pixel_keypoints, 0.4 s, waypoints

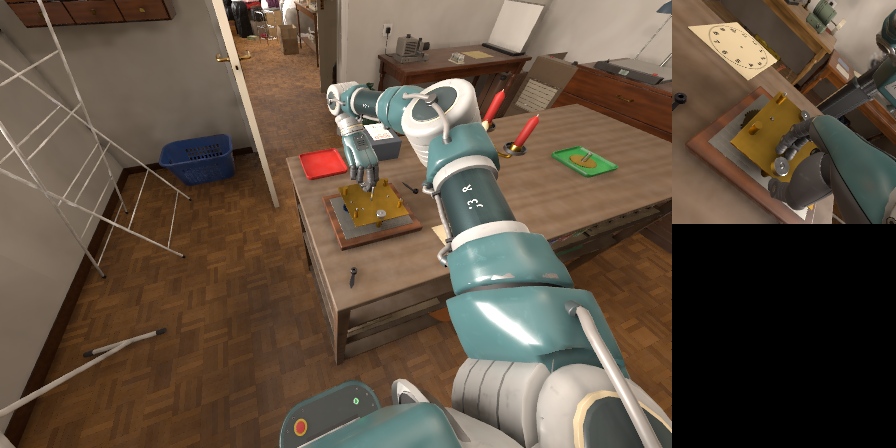R 82 -124 656, 2 65 76, 42 68 -60, 32, tips 15 23 124, 24 70 125, 6 70 125, -10 40 66, -21 39 60. Base. Head -20 50. Camera 1353, 0 -64 -77

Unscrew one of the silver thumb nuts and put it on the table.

R531380500524429496530442505t500504500i500494500m500496500r500500500l500500500 B500500500
